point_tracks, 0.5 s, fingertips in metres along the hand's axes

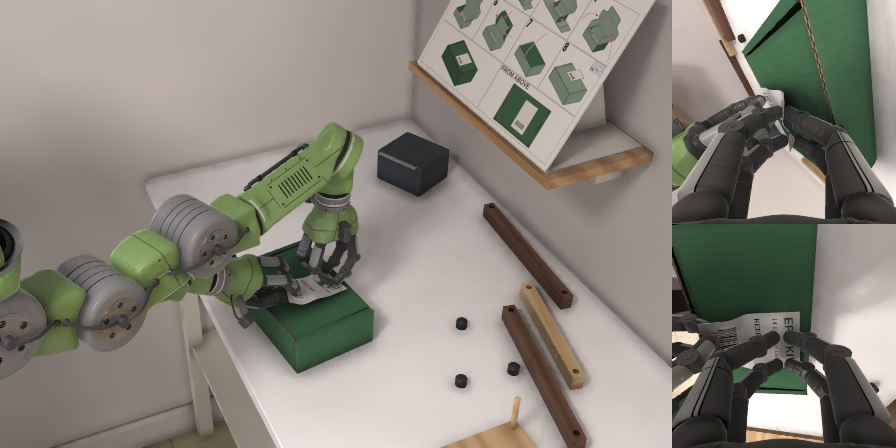R -15 89 1605, -6 83 56, 85 -25 46, 3, tips 18 -12 144, 18 7 145, -18 8 144, -18 -9 145. L -86 107 1569, 68 13 72, -65 56 52, 0, tips 18 5 147, 18 -8 147, -18 -2 145, -18 18 146. Base. Camera 1125, 0 -81 -59
0: (330.4, 217.3, 1.538)
1: (321.2, 275.0, 1.600)
2: (332.2, 271.5, 1.610)
3 thumb: (0.018, -0.012, 0.144)
4 index: (0.018, 0.007, 0.145)
5 middle: (-0.018, 0.008, 0.144)
6 ring: (-0.018, -0.009, 0.145)
10: (232.7, 278.5, 1.483)
11: (281.9, 287.2, 1.574)
12: (289.0, 281.2, 1.564)
13 thumb: (0.018, 0.005, 0.147)
14 index: (0.018, -0.008, 0.147)
15 middle: (-0.018, -0.002, 0.145)
16 ring: (-0.018, 0.018, 0.146)
base: (0.000, 0.000, 0.000)

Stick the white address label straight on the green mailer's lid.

0: (330.0, 217.2, 1.538)
1: (321.6, 274.7, 1.601)
2: (331.2, 271.6, 1.610)
3 thumb: (0.018, 0.006, 0.136)
4 index: (0.018, -0.017, 0.130)
5 middle: (-0.018, -0.015, 0.130)
6 ring: (-0.018, 0.014, 0.130)
10: (230.7, 278.6, 1.484)
11: (281.1, 288.3, 1.573)
12: (288.1, 282.5, 1.563)
13 thumb: (0.018, 0.000, 0.145)
14 index: (0.018, -0.001, 0.144)
